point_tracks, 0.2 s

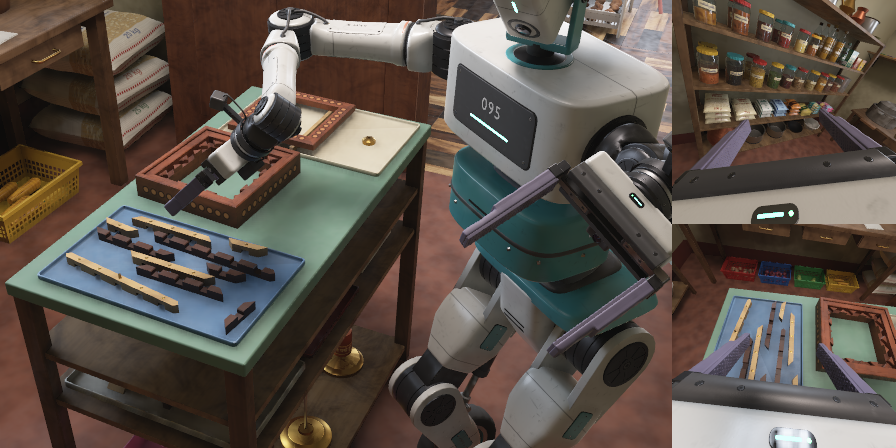R -251 -62 1523, -62 42 67, 46 -49 74, 125. L 179 64 843, -82 51 -25, -57 -76 32, 128. Base. Camera 967, 1 -82 -57
0: (230.5, 156.9, 1.443)
1: (170.5, 207.7, 1.470)
2: (217.6, 170.2, 1.576)
10: (604.9, 225.0, 0.873)
11: (468.9, 230.2, 0.867)
12: (563.7, 347.0, 0.820)
base: (0.000, 0.000, 0.000)

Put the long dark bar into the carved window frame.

0: (231.5, 168.3, 1.455)
1: (177.6, 214.1, 1.494)
2: (213.5, 184.7, 1.576)
10: (604.8, 225.1, 0.873)
11: (468.9, 230.3, 0.867)
12: (563.7, 347.1, 0.820)
